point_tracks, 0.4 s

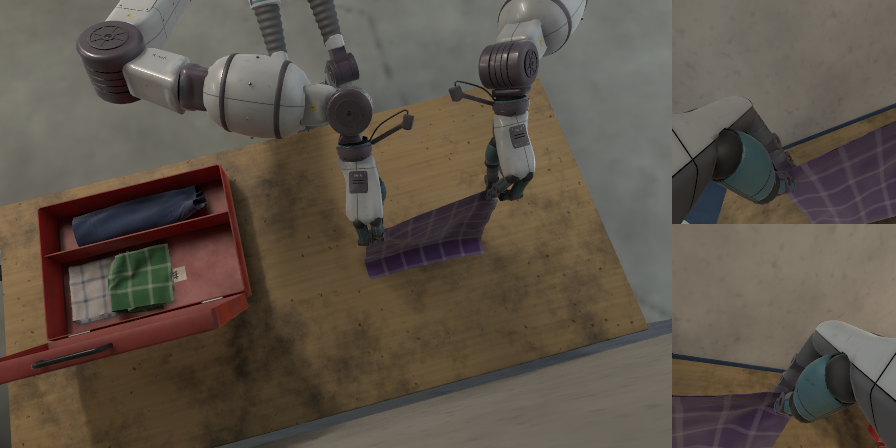R 84 13 1006, 24 53 81, -14 85 -52, 0, tips 19 51 154, 27 68 156, 6 62 153. L 324 -66 1025, -3 56 83, -34 -79 52, 0, tips 20 -47 154, 31 -62 155, 7 -58 153. Base. Camera 2020, -4 -29 -96
0: (365.4, 194.9, 0.909)
1: (377.4, 225.4, 1.011)
2: (376.4, 233.8, 1.001)
3: (0.019, 0.051, 0.154)
4: (0.027, 0.068, 0.156)
5: (0.006, 0.062, 0.153)
10: (512.5, 150.9, 0.926)
11: (490.9, 187.1, 1.030)
12: (495.8, 194.4, 1.020)
13: (0.020, -0.047, 0.154)
14: (0.031, -0.062, 0.155)
15: (0.007, -0.058, 0.153)
base: (0.000, 0.000, 0.000)

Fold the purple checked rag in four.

0: (359.3, 179.2, 0.957)
1: (370.6, 211.5, 1.058)
2: (369.6, 219.4, 1.047)
3: (0.025, 0.086, 0.138)
4: (0.029, 0.044, 0.145)
5: (0.007, 0.054, 0.149)
10: (498.0, 138.1, 0.974)
11: (479.6, 175.2, 1.077)
12: (484.2, 181.9, 1.066)
13: (0.025, -0.082, 0.139)
14: (0.028, -0.039, 0.144)
15: (0.007, -0.049, 0.149)
